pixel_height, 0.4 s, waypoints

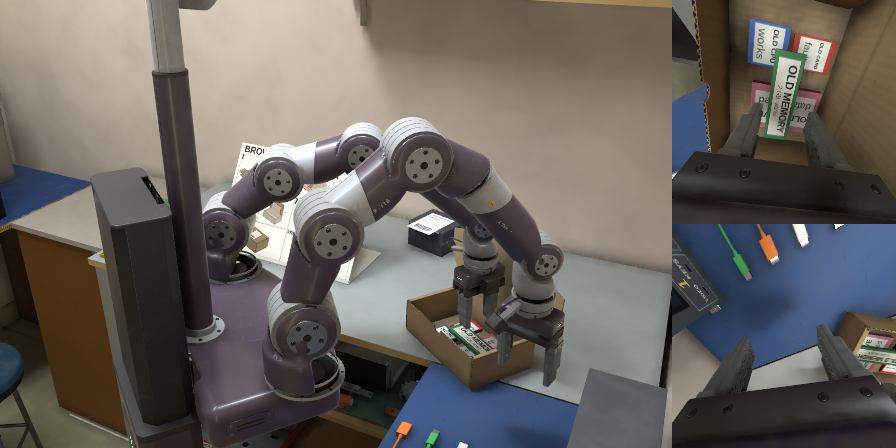R 323 726 928, 5 100 3, -72 2 69, 75. L 289 786 1171, 4 100 1, 89 -4 45, 51. Camera 874, 0 44 90, 100 1 0

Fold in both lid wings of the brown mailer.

R537351159502449493490 L456285128498500494500
